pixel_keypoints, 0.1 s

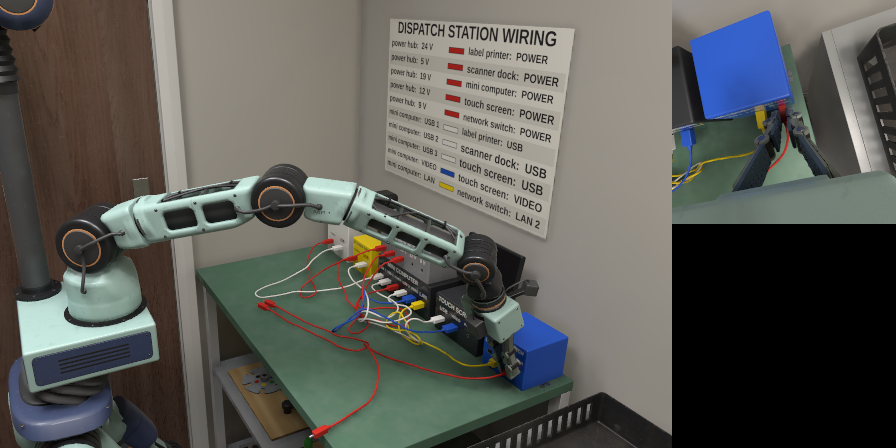R 336 277 1184, 34 77 53, 47 35 -81, 11. Base. Camera 730, 1 -94 -35

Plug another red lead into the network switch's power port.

R657647501661700506678719496
